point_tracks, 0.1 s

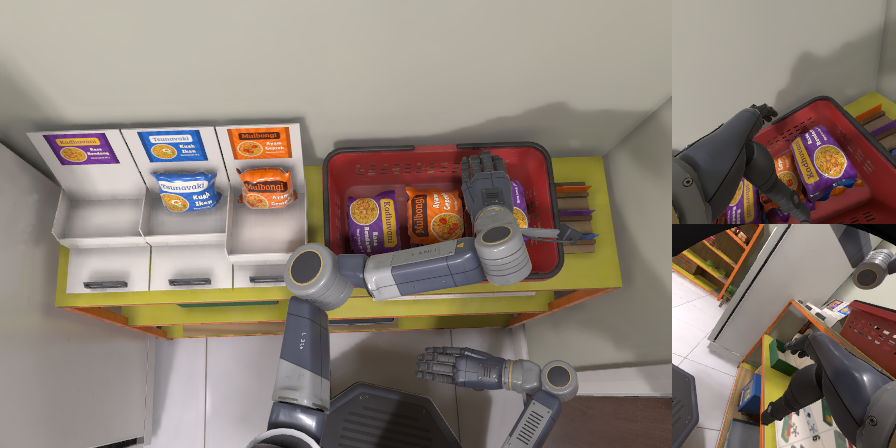R 224 317 1296, -49 15 86, -86 -25 -45, 96, tips 15 -12 123, 21 106 124, 4 106 125, -13 107 122, -28 104 102. L 277 -37 1091, 16 16 98, 4 99 -17, 96, tips 15 31 112, 21 -124 112, 4 -124 114, -13 -125 110, -29 -120 89. Base. Camera 2061, 0 -26 -96
0: (481.3, 377.4, 1.193)
1: (462.7, 377.7, 1.322)
2: (419.5, 370.1, 1.270)
3: (0.015, -0.012, 0.123)
4: (0.021, 0.106, 0.124)
5: (0.004, 0.106, 0.125)
6: (-0.013, 0.107, 0.122)
7: (-0.028, 0.104, 0.102)
10: (498.9, 187.6, 0.974)
11: (494.7, 234.5, 1.082)
12: (489.0, 170.2, 1.101)
13: (0.015, 0.031, 0.112)
14: (0.021, -0.124, 0.112)
15: (0.004, -0.124, 0.114)
16: (-0.013, -0.125, 0.110)
17: (-0.029, -0.120, 0.089)
base: (0.000, 0.000, 0.000)

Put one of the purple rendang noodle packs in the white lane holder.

0: (481.4, 377.4, 1.194)
1: (462.7, 377.7, 1.322)
2: (419.6, 370.1, 1.270)
10: (503.0, 185.7, 0.992)
11: (498.8, 234.2, 1.097)
12: (492.6, 171.4, 1.120)
13: (0.015, 0.033, 0.110)
14: (0.021, -0.126, 0.110)
15: (0.004, -0.127, 0.112)
16: (-0.013, -0.127, 0.108)
17: (-0.029, -0.122, 0.087)
